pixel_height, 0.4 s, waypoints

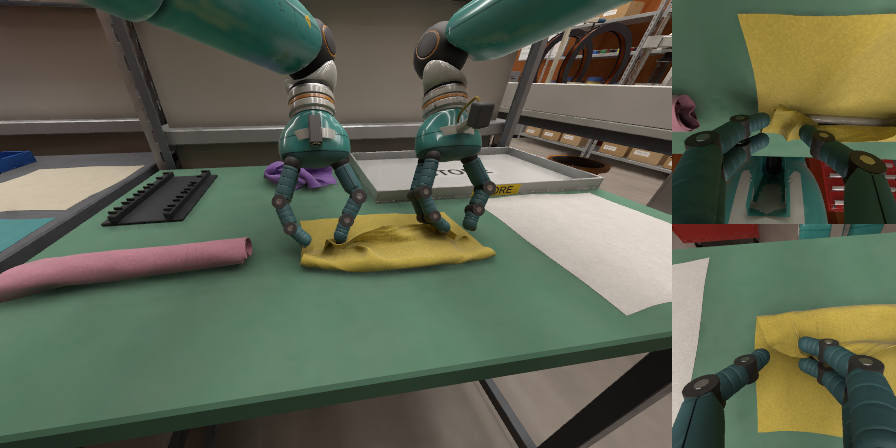R 165 171 289, 8 85 -53, -99 1 -13, 28, tips 0 -23 145, 12 22 146, -12 22 146. L -18 169 256, 8 84 -53, 99 -1 13, 28, tips 0 24 145, 12 -22 146, -12 -22 146. Base. Head -9 31. Camera 201, 0 52 85, 100 0 0

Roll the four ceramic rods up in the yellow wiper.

R453219031501500500501t500500500i500500500m500500500 L321231032501500500500t500500500i500500500m500500500 B500500500
